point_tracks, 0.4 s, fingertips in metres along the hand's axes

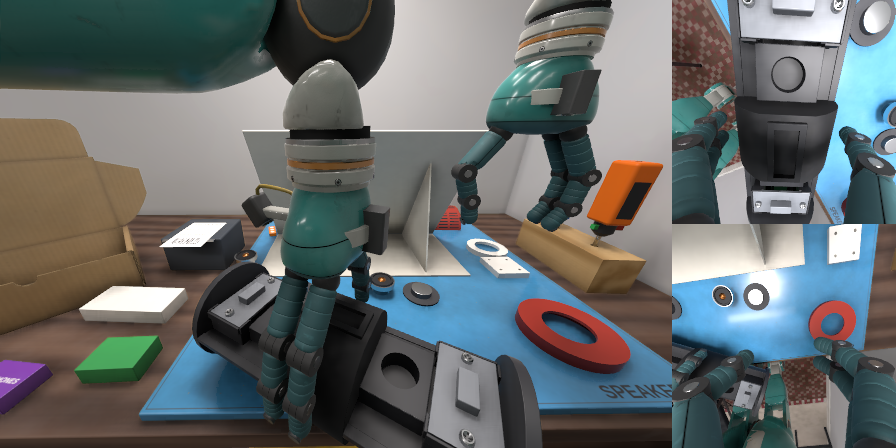R 201 -13 268, 0 93 38, 100 2 -7, 66, tips 0 -42 145, 12 41 147, -12 41 147. L -2 105 218, 1 92 39, 47 -35 81, 125, tips 0 71 146, 12 -70 147, -12 -71 147. Base. Head -9 23. Camera 1077, 0 -92 -39
0: (541.5, 94.8, 0.222)
1: (468.6, 210.9, 0.270)
2: (545.6, 212.4, 0.265)
3 thumb: (0.000, -0.042, 0.145)
4 index: (0.012, 0.041, 0.147)
5 middle: (-0.012, 0.041, 0.147)
10: (330.8, 216.1, 0.172)
11: (361.6, 289.4, 0.277)
12: (283.5, 410.3, 0.160)
13 thumb: (0.000, 0.071, 0.146)
14 index: (0.012, -0.070, 0.147)
15 middle: (-0.012, -0.071, 0.147)
base: (0.000, 0.000, 0.000)
head: (-0.164, 0.398)

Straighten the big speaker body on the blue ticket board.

0: (541.5, 94.7, 0.222)
1: (468.6, 210.7, 0.271)
2: (545.8, 212.2, 0.265)
3 thumb: (0.000, -0.043, 0.145)
10: (332.1, 251.4, 0.183)
11: (361.4, 308.6, 0.289)
12: (287.4, 436.6, 0.170)
13 thumb: (0.000, 0.074, 0.145)
14 index: (0.012, -0.072, 0.146)
15 middle: (-0.012, -0.072, 0.146)
